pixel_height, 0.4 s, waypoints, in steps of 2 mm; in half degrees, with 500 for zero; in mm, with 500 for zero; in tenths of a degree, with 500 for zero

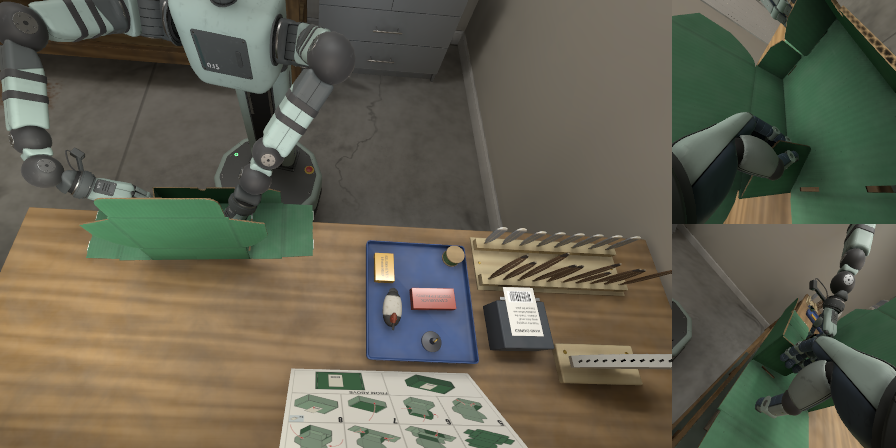R -450 814 409, 17 98 1, 98 -17 -4, 57, tips 12 4 105, 17 75 105, 3 74 105, -11 75 102. L -208 831 328, 7 98 -18, 85 4 53, 0, tips 14 -34 102, 17 -44 105, 3 -41 103, -10 -39 100. Base. Camera 1687, 7 91 41, 100 -7 0

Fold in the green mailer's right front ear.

R163194433500500500501t500501500i500500500m500501500r500501500 L233237421502500499500t505468479i498524486m501507496r500502499
